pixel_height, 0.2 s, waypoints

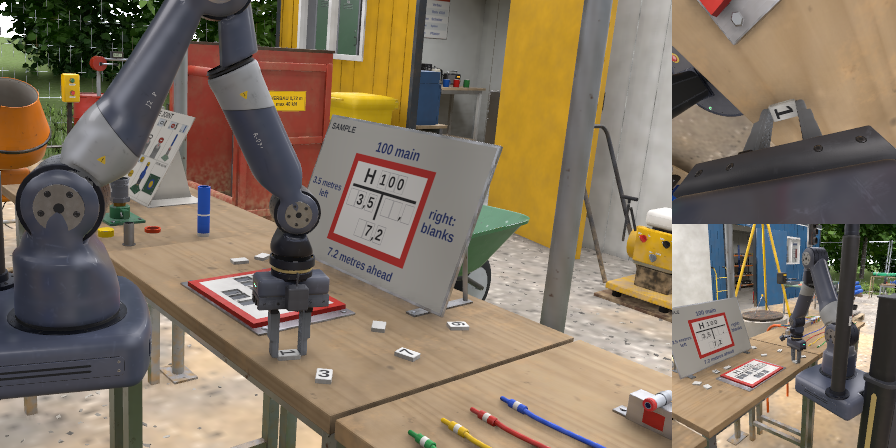R -47 469 1062, 0 100 0, 95 0 32, 35. Base. Camera 486, 1 24 97, 100 -6 0

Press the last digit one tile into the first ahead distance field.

R287343022500500500465
